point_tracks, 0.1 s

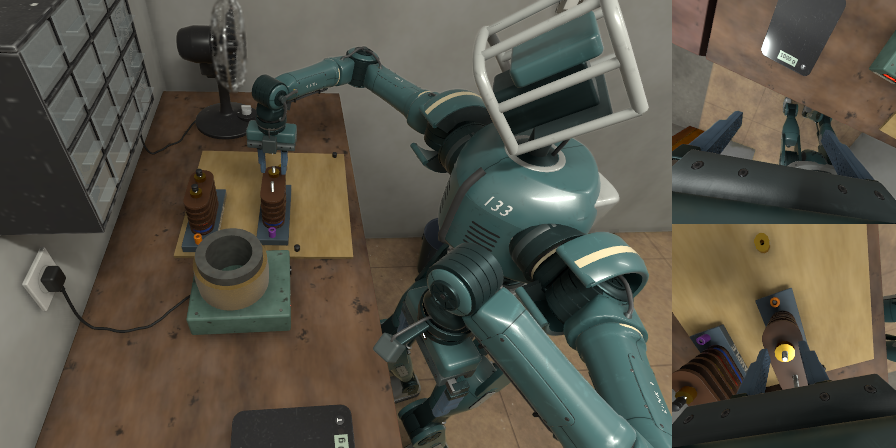R -156 -141 1084, -7 69 72, 100 9 1, 41. L 121 200 607, -7 68 73, -30 -71 64, 110. Base. Camera 1747, 6 -69 -72
0: (270.7, 126.2, 0.997)
1: (260.6, 165.7, 1.084)
2: (284.6, 167.8, 1.085)
10: (442.5, 321.2, 0.520)
11: (402.9, 325.7, 0.649)
12: (442.6, 411.1, 0.566)
base: (0.000, 0.000, 0.000)

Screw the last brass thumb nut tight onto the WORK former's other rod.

0: (271.4, 115.8, 0.998)
1: (261.1, 158.2, 1.079)
2: (285.4, 156.4, 1.090)
10: (442.7, 321.2, 0.520)
11: (403.1, 325.6, 0.649)
12: (442.8, 411.1, 0.566)
